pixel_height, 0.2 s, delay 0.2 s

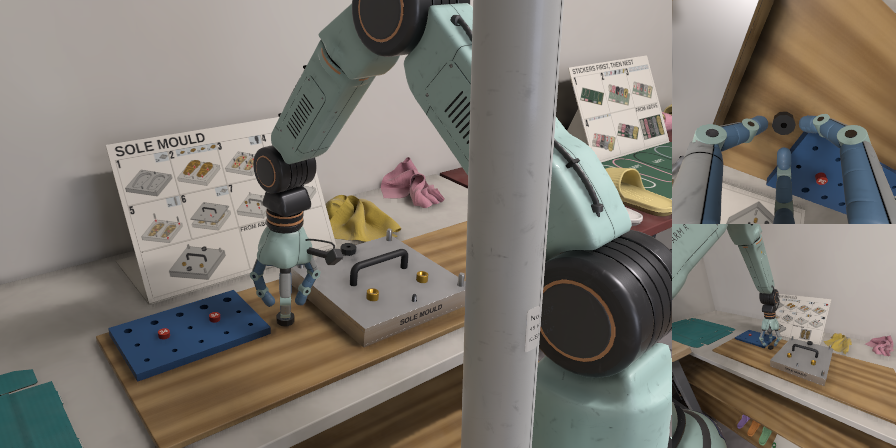R -68 603 919, 0 100 0, -82 0 -57, 42, tips 0 -29 146, 25 14 146, -25 14 146. Base. Camera 657, 1 44 90, 100 -3 0

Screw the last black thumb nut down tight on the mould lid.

R284313032500500500489t500506501i495497500m505497500 B500500500
